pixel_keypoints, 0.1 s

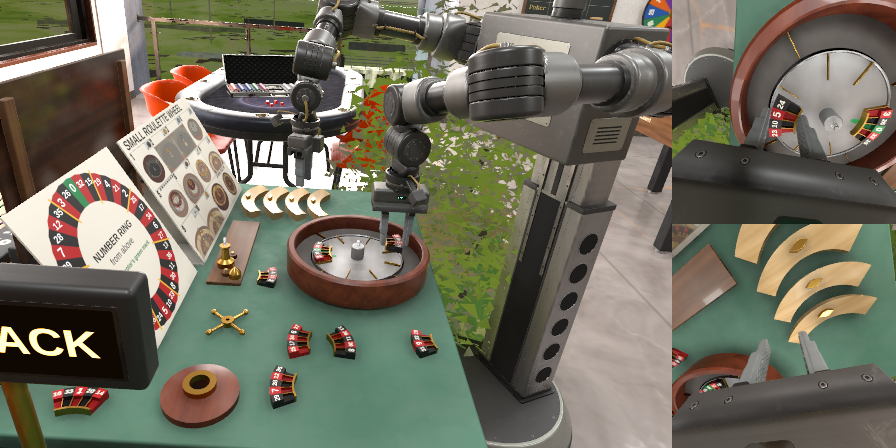R -82 -116 1201, -6 89 45, 30 -41 86, 41. L 124 32 1011, -6 89 45, -100 -5 -3, 36. Base. Camera 557, 6 -89 -45

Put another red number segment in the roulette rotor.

R468361500 L564445501552522502562523501 B500500500
